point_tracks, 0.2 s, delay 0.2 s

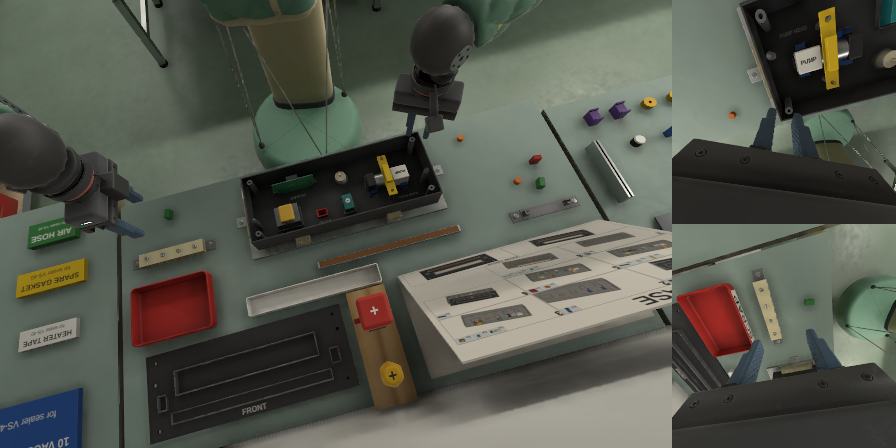R -360 -16 589, 9 34 94, -24 -91 35, 60. L 166 -190 665, 8 34 94, -96 -22 16, 23. Camera 665, -8 -34 -94
0: (78.8, 183.7, 0.477)
1: (134.2, 234.4, 0.575)
2: (133.0, 194.2, 0.603)
10: (428.6, 85.8, 0.553)
11: (406.9, 127.3, 0.669)
12: (428.1, 131.0, 0.662)

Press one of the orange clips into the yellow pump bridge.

0: (78.8, 184.0, 0.477)
1: (134.3, 234.5, 0.576)
2: (133.0, 194.3, 0.603)
10: (482.1, 77.1, 0.573)
11: (452.6, 122.1, 0.686)
12: (473.1, 118.7, 0.684)
